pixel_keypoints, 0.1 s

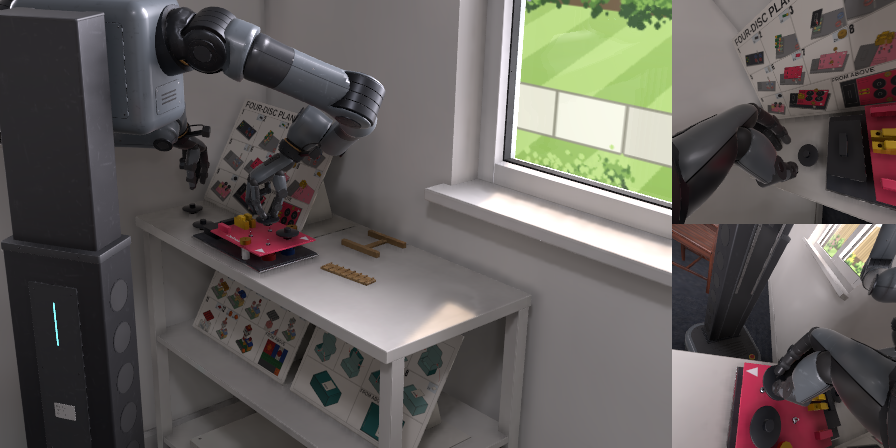R -155 -27 2183, 1 94 34, -98 7 -17, 8, tips 17 33 124, 24 56 125, 6 57 125, -13 42 58. L -342 -106 2361, 0 94 34, -22 33 -92, 28, tips 17 -25 123, 26 -69 124, 6 -70 125, -13 -41 66. Base. Camera 849, 0 -94 -34

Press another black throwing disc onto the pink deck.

R429404500436480499427481500t501508498i500496499m500496498r500500501 L358363500356439498364429501t500500500i500500500m500500500r500500500 B500500500
